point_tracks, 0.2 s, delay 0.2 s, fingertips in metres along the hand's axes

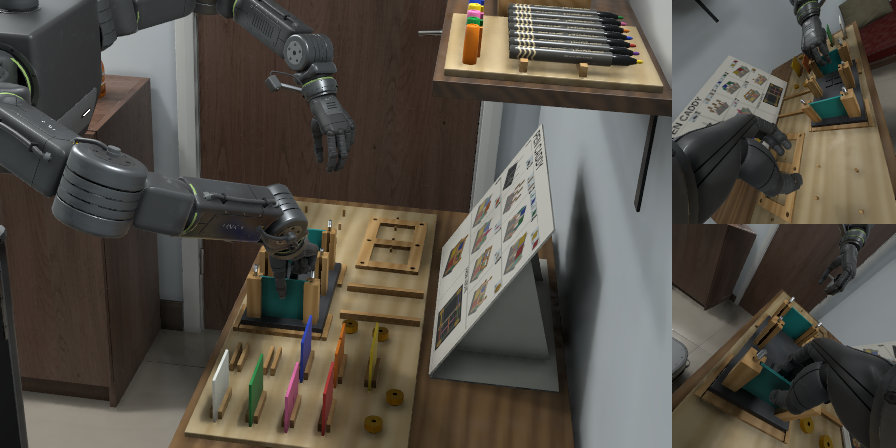R -80 98 1581, -5 88 47, 24 -45 86, 10, tips 12 26 104, 19 48 106, 5 50 104, -8 35 48, -18 34 43. L -17 -112 1830, -4 90 44, -52 -40 76, 32, tips 13 -17 104, 20 -61 105, 5 -62 106, -9 -34 55, -18 -32 50. Base. Camera 868, 4 -90 -44
0: (286.1, 218.2, 1.525)
1: (281.2, 290.8, 1.568)
2: (286.7, 281.1, 1.594)
3 thumb: (0.012, 0.026, 0.104)
4 index: (0.019, 0.048, 0.106)
5 middle: (0.005, 0.050, 0.104)
6 ring: (-0.008, 0.035, 0.048)
7 little: (-0.018, 0.034, 0.043)
10: (328.2, 97.8, 1.777)
11: (318.5, 155.9, 1.850)
12: (333.3, 166.0, 1.810)
13 thumb: (0.013, -0.017, 0.104)
14 index: (0.020, -0.061, 0.105)
15 middle: (0.005, -0.062, 0.106)
16 ring: (-0.009, -0.034, 0.055)
17 little: (-0.018, -0.032, 0.050)
base: (0.000, 0.000, 0.000)

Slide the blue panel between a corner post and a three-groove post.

0: (286.2, 209.0, 1.517)
1: (280.8, 283.0, 1.559)
2: (287.3, 271.8, 1.589)
3 thumb: (0.012, 0.025, 0.104)
4 index: (0.020, 0.053, 0.106)
5 middle: (0.005, 0.053, 0.105)
6 ring: (-0.008, 0.034, 0.055)
7 little: (-0.018, 0.033, 0.047)
10: (328.3, 97.9, 1.777)
11: (318.5, 155.9, 1.850)
12: (333.3, 166.0, 1.810)
13 thumb: (0.012, -0.016, 0.104)
17 little: (-0.018, -0.033, 0.049)
